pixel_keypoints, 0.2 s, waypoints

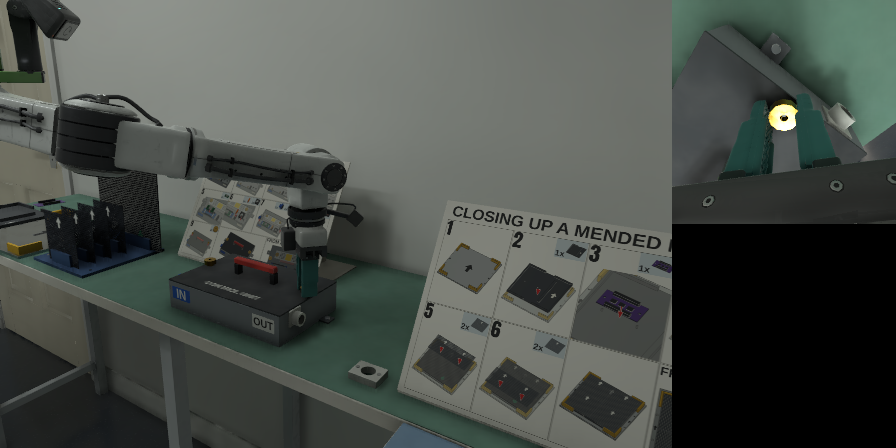R -53 116 927, -2 96 28, 30 28 -91, 24. Base. Camera 452, 1 -96 -29

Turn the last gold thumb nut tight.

R470498501470588489470594511 B500500500
